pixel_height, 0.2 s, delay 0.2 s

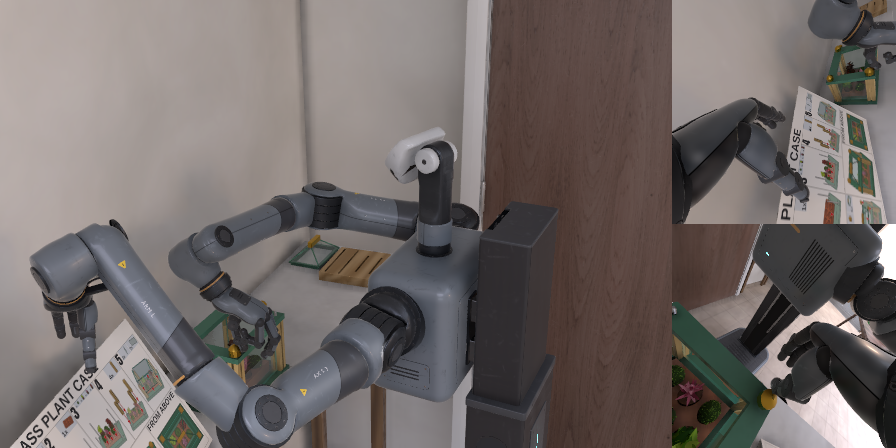R -184 840 1367, -1 100 0, 98 1 -22, 30, tips 18 27 122, 26 73 125, 6 73 125, -13 40 67. L -421 682 1123, 0 100 1, 37 1 -93, 96, tips 17 13 122, 29 -106 123, 6 -107 125, -18 -107 121. Camera 1015, -1 39 92, 100 3 0

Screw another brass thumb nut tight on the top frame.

R243348175500499500506t499494502i500500500m500501499r500500500 L085346334500500500500
